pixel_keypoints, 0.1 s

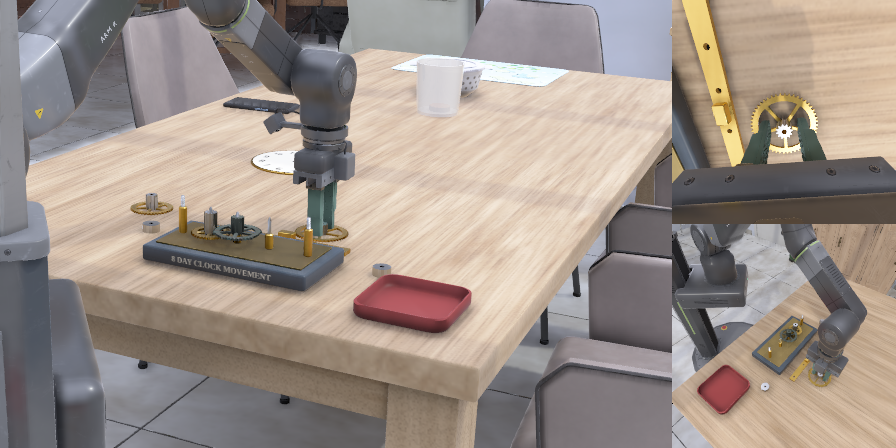R -22 0 1689, -4 95 31, 41 -27 87, 31. Base. Camera 1301, 4 -95 -31

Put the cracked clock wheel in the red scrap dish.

R487377499477499499492486499 B500500500
